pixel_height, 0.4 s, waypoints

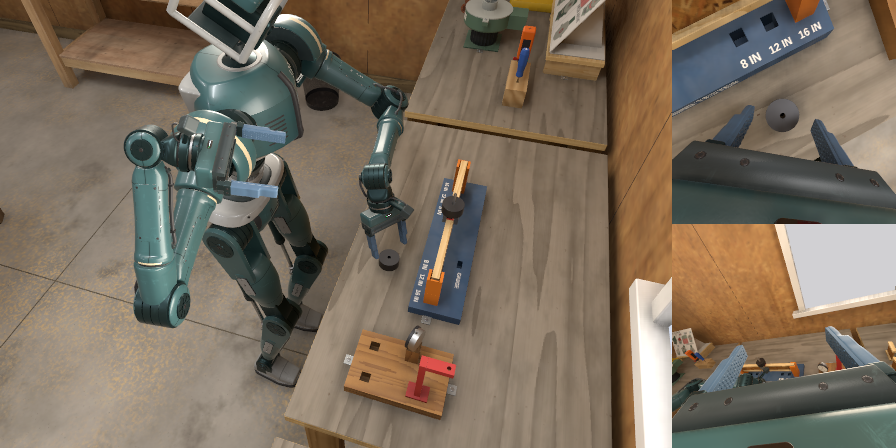R -124 576 642, 98 19 -3, -5 11 -99, 110. L 103 1059 843, 17 94 -29, -85 -1 -53, 80. Base. Camera 1128, -3 75 66, 100 4 0

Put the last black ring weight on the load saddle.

R274162551 L388259015499500499500 B500500500
